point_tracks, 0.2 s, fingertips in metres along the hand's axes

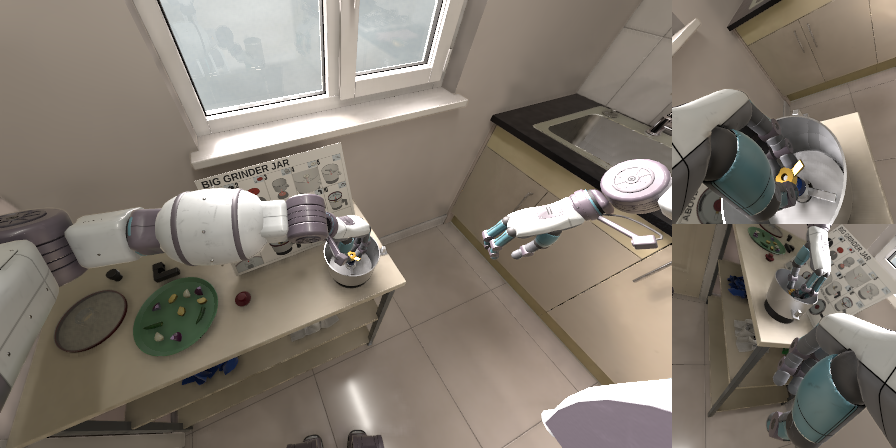R 429 69 632, 0 62 78, -98 -16 13, 33, tips 22 31 153, 34 84 154, 9 85 154. L 45 83 708, 2 64 77, -73 54 -43, 14, tips 21 -39 152, 34 -74 154, 9 -74 154. Base. Camera 1521, 0 -63 -78
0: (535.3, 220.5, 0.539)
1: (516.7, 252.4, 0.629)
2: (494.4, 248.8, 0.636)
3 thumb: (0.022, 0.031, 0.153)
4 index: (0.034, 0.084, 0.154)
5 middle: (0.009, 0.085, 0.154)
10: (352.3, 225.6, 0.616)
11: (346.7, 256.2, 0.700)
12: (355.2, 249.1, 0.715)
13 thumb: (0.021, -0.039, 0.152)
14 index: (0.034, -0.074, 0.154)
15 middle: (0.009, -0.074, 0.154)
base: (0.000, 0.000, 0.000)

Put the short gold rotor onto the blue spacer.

0: (535.3, 220.5, 0.539)
1: (516.8, 252.4, 0.629)
2: (494.4, 248.8, 0.636)
10: (352.2, 227.0, 0.620)
11: (348.4, 255.7, 0.708)
12: (353.4, 251.6, 0.716)
13 thumb: (0.022, -0.054, 0.148)
14 index: (0.033, -0.067, 0.152)
15 middle: (0.009, -0.067, 0.151)
